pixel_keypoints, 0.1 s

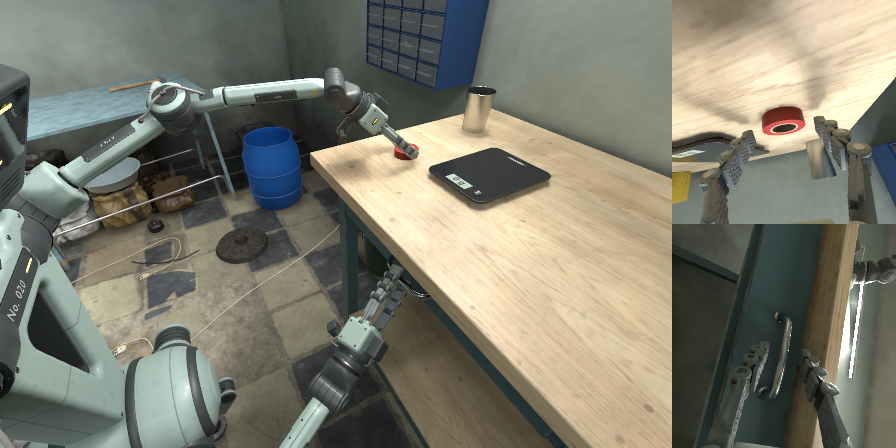R 125 116 666, 56 -77 30, -41 -58 -70, 45. L 172 -201 843, 72 37 58, -30 -59 75, 86. Camera 562, -4 -78 -63

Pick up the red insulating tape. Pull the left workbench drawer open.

R531655504565582483561574525 L537346506561376490574392523
